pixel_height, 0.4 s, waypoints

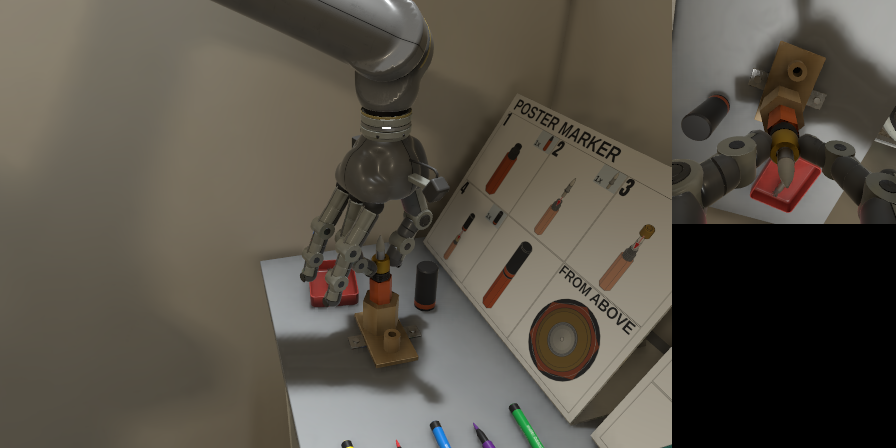R 54 393 595, 0 100 0, -86 0 -51, 17, tips 0 -21 175, 30 95 177, 0 20 177, -30 95 177. Camera 519, -1 50 87, 100 2 0

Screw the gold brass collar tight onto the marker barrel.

R381256125500590500485t500522490i500500500m500465483r500500500
